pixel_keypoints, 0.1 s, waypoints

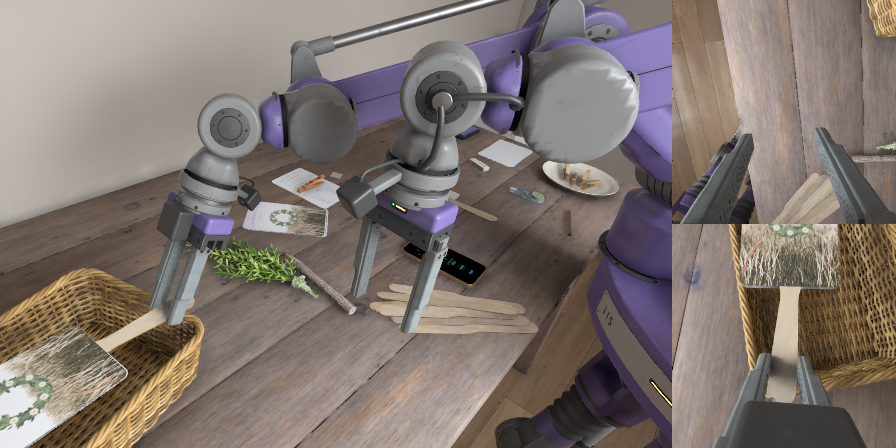R -209 102 585, -37 90 21, -75 -43 50, 26. L 53 86 520, -16 85 51, -72 -45 53, 61. Camera 576, 10 -82 -56

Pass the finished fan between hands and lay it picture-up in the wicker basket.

R327505460300647471291633450 L572475500520587500576646500
